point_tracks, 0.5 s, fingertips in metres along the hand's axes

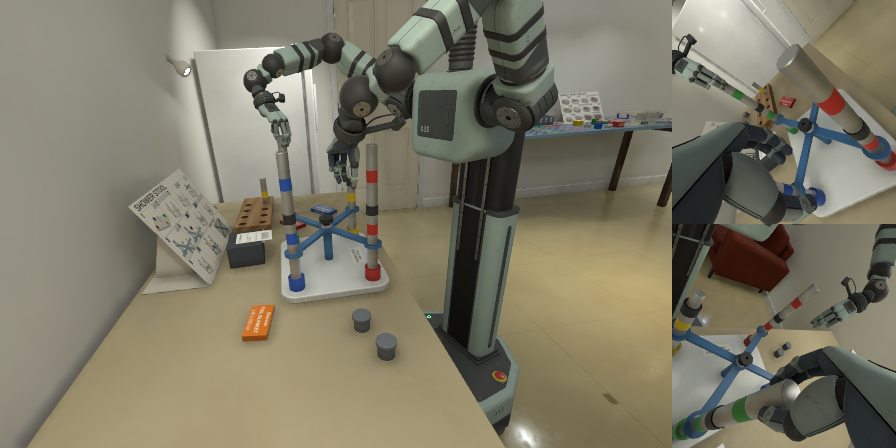R -164 -248 989, 7 91 40, 61 28 -75, 20, tips 13 22 104, 21 54 105, 6 56 105, -8 36 47. L 25 -96 724, 7 92 40, 41 34 -85, 45, tips 13 -10 104, 20 -69 105, 5 -68 105, -8 -33 55. Base. Camera 521, -5 -92 -40
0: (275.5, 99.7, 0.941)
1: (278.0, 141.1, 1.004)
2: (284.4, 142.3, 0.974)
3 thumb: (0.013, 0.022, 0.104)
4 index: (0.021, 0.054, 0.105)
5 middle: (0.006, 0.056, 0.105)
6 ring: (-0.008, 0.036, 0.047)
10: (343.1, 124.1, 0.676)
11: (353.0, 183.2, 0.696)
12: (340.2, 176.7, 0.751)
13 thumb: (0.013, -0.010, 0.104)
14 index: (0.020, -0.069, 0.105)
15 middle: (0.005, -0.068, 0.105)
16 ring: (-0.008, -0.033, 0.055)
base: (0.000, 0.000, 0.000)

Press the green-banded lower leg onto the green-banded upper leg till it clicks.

0: (275.6, 99.0, 0.940)
1: (278.0, 140.4, 1.004)
2: (284.6, 141.7, 0.973)
3 thumb: (0.013, 0.021, 0.104)
4 index: (0.021, 0.055, 0.105)
5 middle: (0.005, 0.057, 0.106)
6 ring: (-0.008, 0.037, 0.047)
10: (343.4, 124.0, 0.676)
11: (353.3, 183.2, 0.696)
12: (340.5, 176.6, 0.751)
13 thumb: (0.012, -0.011, 0.104)
